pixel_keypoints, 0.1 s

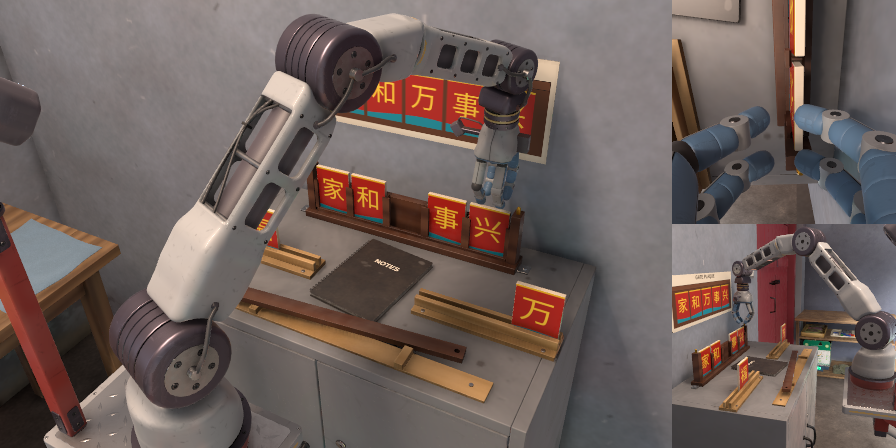R 294 -54 1240, 6 81 58, 50 -52 69, 16, tips 18 -17 146, 18 15 146, -18 15 146, -18 -16 146. Base. Camera 837, -6 -82 -56

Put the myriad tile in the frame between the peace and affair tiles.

R672386462661483462670466466t500498500i500503500m500503500r500498500 B500500500
